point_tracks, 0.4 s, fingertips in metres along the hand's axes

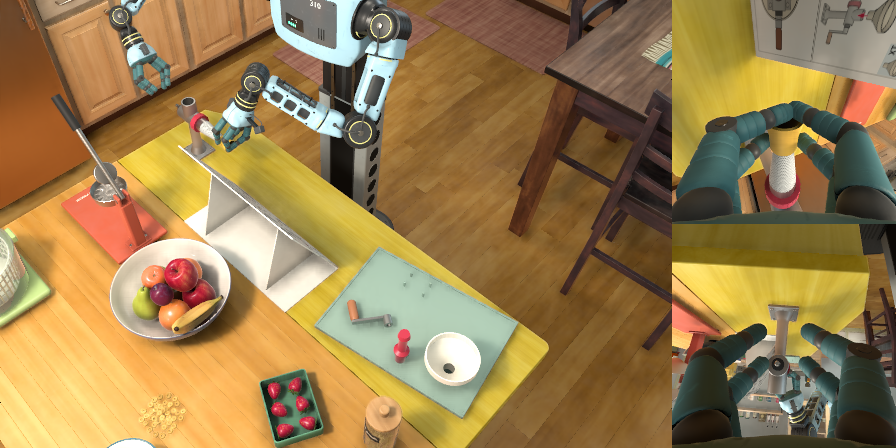R -544 -422 1916, 45 87 21, 70 -49 52, 30, tips 19 -23 131, 19 23 131, -19 23 131, -19 -23 131. L -304 -225 1756, -43 70 58, -62 24 -75, 0, tips 19 10 128, 19 1 122, -19 -20 130, -19 19 131. Base. Camera 1360, 1 -63 -77
0: (137.1, 49.0, 1.890)
1: (150.5, 88.3, 1.903)
2: (164.3, 82.2, 1.929)
3 thumb: (0.019, -0.023, 0.131)
4 index: (0.019, 0.023, 0.131)
5 middle: (-0.019, 0.023, 0.131)
6 ring: (-0.019, -0.023, 0.131)
10: (241.4, 108.4, 1.687)
11: (224.2, 143.2, 1.749)
12: (229.6, 142.2, 1.764)
13 thumb: (0.019, 0.010, 0.128)
14 index: (0.019, 0.001, 0.122)
15 middle: (-0.019, -0.020, 0.130)
16 ring: (-0.019, 0.019, 0.131)
base: (0.000, 0.000, 0.000)

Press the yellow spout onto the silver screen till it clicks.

0: (137.2, 49.0, 1.890)
1: (150.6, 88.4, 1.902)
2: (164.4, 82.2, 1.928)
4 index: (0.019, 0.024, 0.131)
10: (241.4, 108.8, 1.687)
11: (222.0, 144.0, 1.743)
12: (231.8, 142.2, 1.770)
13 thumb: (0.019, 0.022, 0.130)
14 index: (0.019, -0.020, 0.130)
15 middle: (-0.019, -0.019, 0.129)
16 ring: (-0.019, 0.019, 0.130)
base: (0.000, 0.000, 0.001)
